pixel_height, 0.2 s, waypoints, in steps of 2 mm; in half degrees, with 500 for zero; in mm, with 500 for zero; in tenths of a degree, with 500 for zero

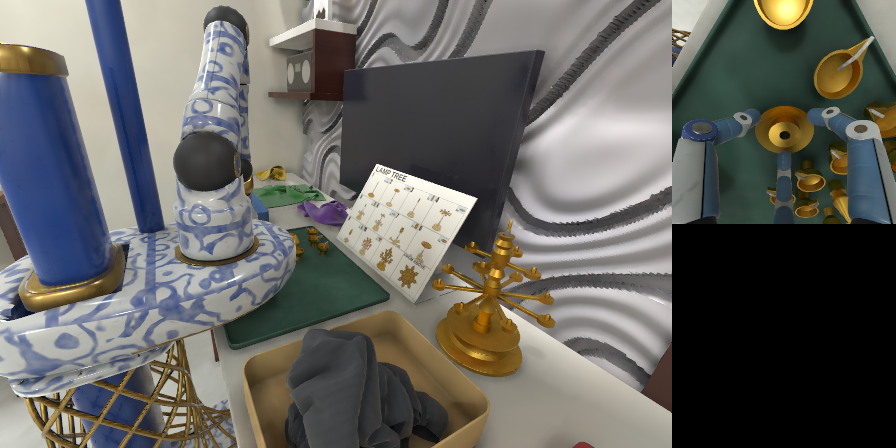R -265 446 839, 0 100 0, 73 0 69, 61, tips 0 -38 146, 33 19 146, -34 20 147. Base. Camera 1255, 1 39 92, 100 -4 0

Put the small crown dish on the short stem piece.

R247238420498503502485t500509497i491495498m511492498 B500500500
